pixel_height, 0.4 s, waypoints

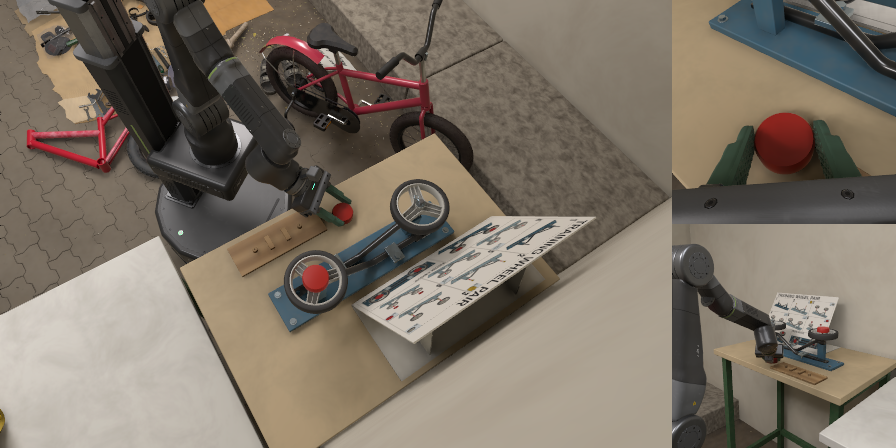R 42 946 473, 77 59 -24, -31 0 -95, 51. Camera 964, 3 91 42, 100 -3 0

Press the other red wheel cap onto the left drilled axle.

R342207034500501500490
